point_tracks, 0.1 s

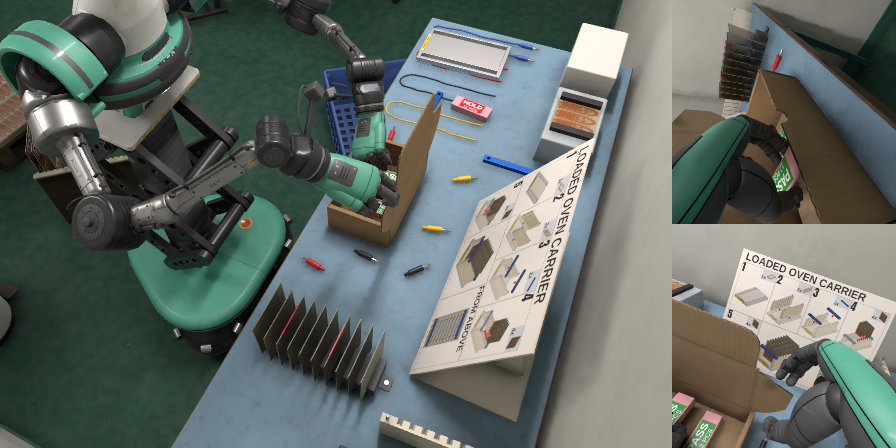R 61 -55 956, 28 27 92, 89 27 -35, 44, tips 15 17 124, 24 76 126, 6 76 125, -10 40 66, -21 39 60. L 99 -104 1185, 50 67 55, 44 -74 51, 31, tips 16 -24 124, 23 -71 125, 7 -70 125, -10 -42 56, -22 -42 51. Base. Camera 961, -3 -57 -82
0: (352.9, 166.2, 0.846)
1: (353.6, 186.5, 0.968)
2: (387.5, 195.9, 0.945)
3: (0.015, 0.017, 0.124)
4: (0.024, 0.076, 0.126)
5: (0.006, 0.076, 0.125)
6: (-0.010, 0.040, 0.066)
7: (-0.021, 0.039, 0.060)
10: (354.3, 131.7, 1.119)
11: (385.7, 166.1, 1.198)
12: (376.2, 182.8, 1.172)
13: (0.016, -0.024, 0.124)
14: (0.023, -0.071, 0.125)
15: (0.007, -0.070, 0.125)
16: (-0.010, -0.042, 0.056)
17: (-0.022, -0.042, 0.051)
base: (0.000, 0.000, 0.000)

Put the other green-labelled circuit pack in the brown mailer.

0: (361.4, 174.9, 0.838)
1: (366.3, 187.1, 0.961)
2: (397.0, 203.9, 0.935)
10: (354.5, 137.5, 1.133)
11: (384.3, 173.5, 1.208)
12: (377.6, 185.3, 1.189)
13: (0.016, -0.037, 0.121)
14: (0.023, -0.066, 0.124)
15: (0.006, -0.063, 0.122)
16: (-0.011, -0.042, 0.056)
